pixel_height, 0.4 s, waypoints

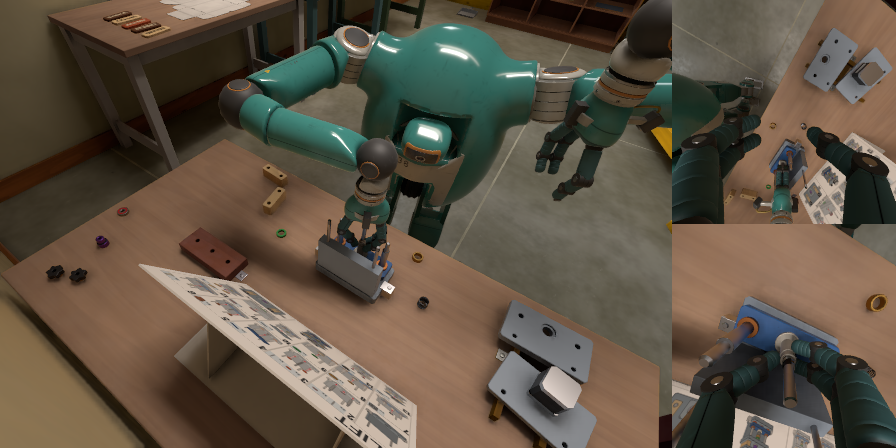R 88 586 455, -1 100 0, 99 1 -10, 10, tips 0 -13 143, 12 16 146, -12 13 145. L 390 349 423, 0 100 1, -14 0 -99, 50, tips 0 34 146, 12 -33 147, -12 -33 146. Base. Camera 682, 4 75 66, 100 -6 0

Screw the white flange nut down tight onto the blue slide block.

R359242093500500500507t500495501i500502500m500504500 L553178333500500500499t500499500i500500500m500501500 B500500500
